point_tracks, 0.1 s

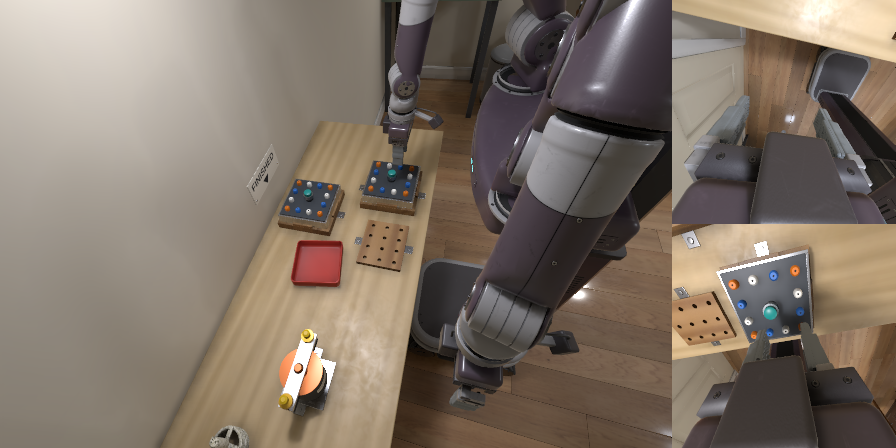R 180 -197 933, 11 59 80, 30 -79 54, 46. L 195 216 505, 12 59 80, 28 -79 55, 94. Base. Camera 800, -12 -58 -80
0: (400.9, 117.2, 0.837)
1: (396.6, 161.2, 0.915)
2: (401.2, 145.4, 0.951)
10: (480.9, 340.2, 0.409)
11: (464.9, 328.6, 0.536)
12: (459.9, 405.5, 0.474)
base: (0.000, 0.000, 0.000)

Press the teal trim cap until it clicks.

0: (410.3, 102.1, 0.816)
1: (403.9, 152.7, 0.886)
2: (410.7, 128.3, 0.940)
10: (481.6, 340.1, 0.409)
11: (465.3, 328.6, 0.536)
12: (460.5, 405.4, 0.473)
